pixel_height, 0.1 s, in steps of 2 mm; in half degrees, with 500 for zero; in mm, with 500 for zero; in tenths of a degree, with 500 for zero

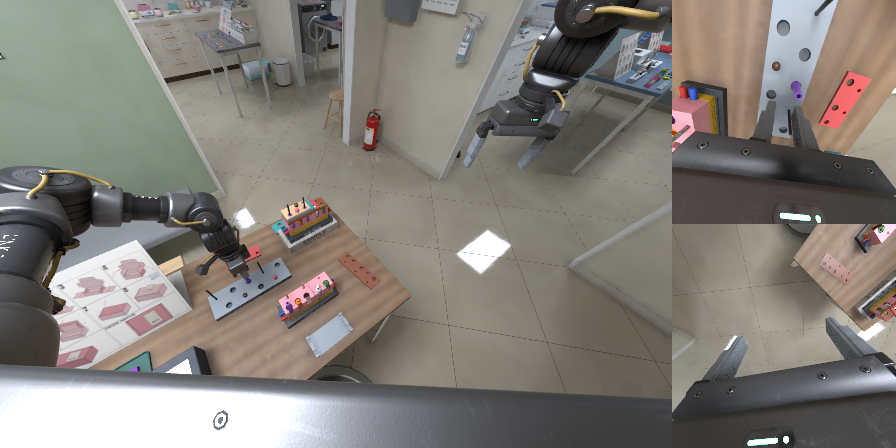R 358 305 420, 0 100 0, -100 0 4, 110. L -311 692 344, 0 100 -1, -57 1 82, 24. Base. Camera 1620, 0 78 62, 100 0 0

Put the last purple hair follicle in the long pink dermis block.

R495161658 L240269459500500500500 B500500500
